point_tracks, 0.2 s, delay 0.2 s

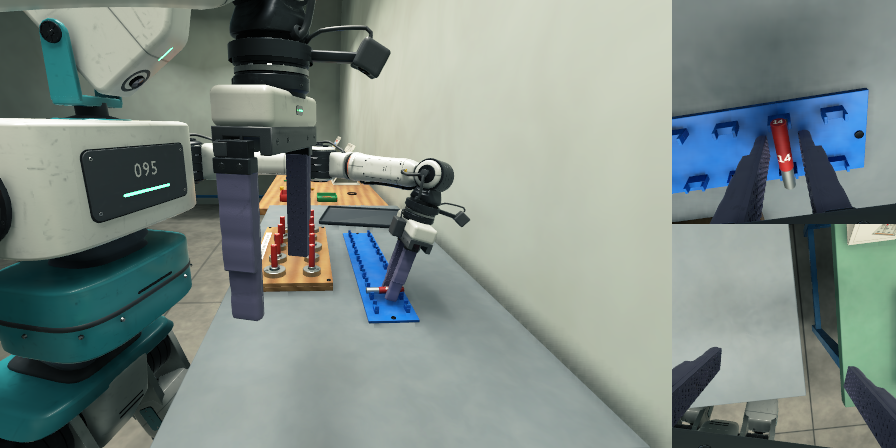R -58 45 338, -2 96 29, -19 28 -94, 128. L 117 143 726, -29 92 26, 7 29 -96, 31. Base. Camera 367, 2 -96 -29
0: (273.2, 145.9, 0.303)
1: (298.7, 243.5, 0.407)
2: (244.4, 305.6, 0.268)
10: (408.4, 238.7, 0.695)
11: (391.7, 295.0, 0.702)
12: (386.4, 283.7, 0.750)
base: (0.000, 0.000, 0.000)

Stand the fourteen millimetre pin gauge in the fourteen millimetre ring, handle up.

0: (273.3, 145.9, 0.303)
1: (298.7, 243.5, 0.407)
2: (244.4, 305.5, 0.268)
10: (408.4, 238.2, 0.695)
11: (390.4, 291.8, 0.713)
12: (387.6, 285.8, 0.739)
